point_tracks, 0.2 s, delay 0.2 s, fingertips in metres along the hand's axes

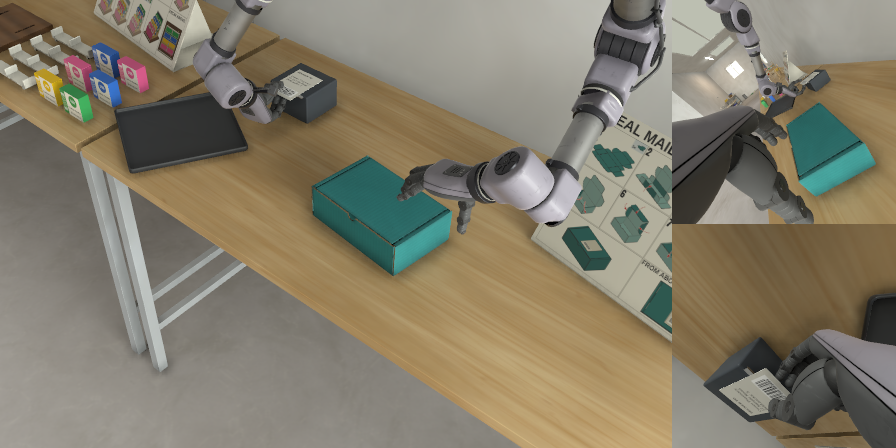R -132 -305 1856, 43 -54 72, -4 79 61, 24, tips 15 27 124, 22 67 125, 5 67 125, -11 40 66, -27 37 60. L 180 -30 1381, -18 59 79, 68 65 -34, 92, tips 15 7 125, 25 -100 126, 5 -100 125, -16 -100 122, -38 -96 106. Base. Camera 1915, 0 -74 -67
0: (252.6, 115.2, 1.769)
1: (278.5, 83.9, 1.842)
2: (278.6, 100.8, 1.869)
3 thumb: (0.015, 0.027, 0.124)
4 index: (0.022, 0.067, 0.125)
5 middle: (0.005, 0.067, 0.125)
6 ring: (-0.011, 0.040, 0.066)
7 little: (-0.027, 0.037, 0.060)
10: (459.4, 160.4, 1.286)
11: (462.0, 226.6, 1.362)
12: (415.7, 185.0, 1.400)
13 thumb: (0.015, 0.007, 0.125)
14 index: (0.025, -0.100, 0.126)
15 middle: (0.005, -0.100, 0.125)
16 ring: (-0.016, -0.100, 0.122)
17 little: (-0.038, -0.096, 0.106)
base: (0.000, 0.000, 0.000)

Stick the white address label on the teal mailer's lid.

0: (252.4, 115.4, 1.768)
1: (278.3, 85.4, 1.844)
2: (278.4, 99.7, 1.867)
3 thumb: (0.015, 0.032, 0.124)
4 index: (0.022, 0.063, 0.125)
5 middle: (0.005, 0.063, 0.125)
6 ring: (-0.011, 0.039, 0.066)
10: (459.3, 160.4, 1.286)
11: (461.9, 226.7, 1.362)
12: (415.6, 185.0, 1.399)
14 index: (0.025, -0.099, 0.126)
17 little: (-0.039, -0.098, 0.106)
